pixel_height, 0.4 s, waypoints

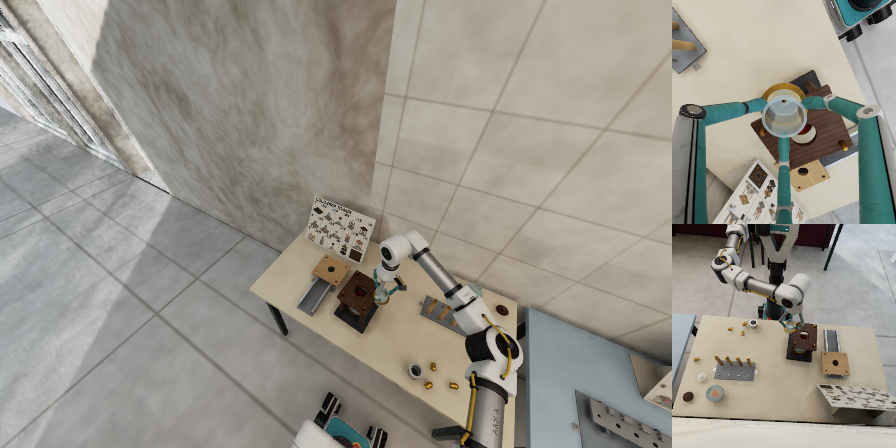R 188 868 449, 0 100 -1, -100 0 6, 50, tips 0 -31 198, 28 16 199, -27 15 199. Base. Camera 1149, 0 71 70, 100 0 0

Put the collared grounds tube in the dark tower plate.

R361280282501500500485t500515496i481487494m519487494 B500500500
